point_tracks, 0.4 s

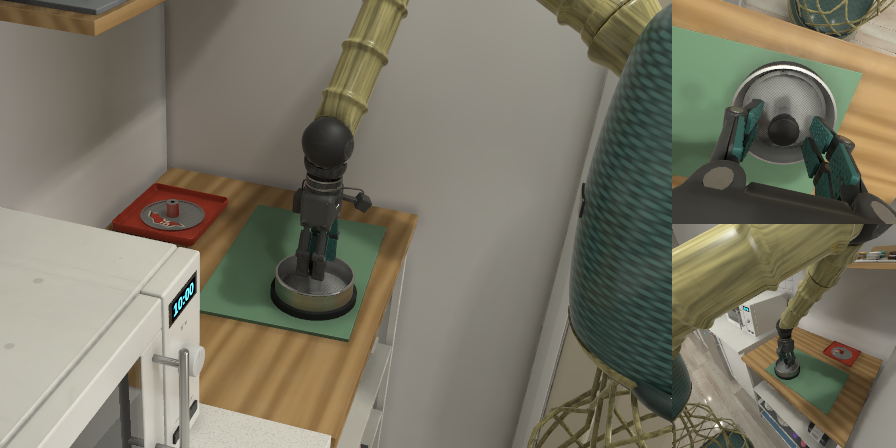R -35 65 1475, -9 87 48, -28 44 -85, 62. Base. Camera 860, 8 -87 -48
0: (321.2, 200.4, 1.417)
1: (322.1, 248.4, 1.510)
2: (308.7, 270.0, 1.440)
base: (0.000, 0.000, 0.000)

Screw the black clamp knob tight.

0: (320.9, 200.6, 1.419)
1: (316.1, 255.6, 1.488)
2: (314.6, 263.0, 1.465)
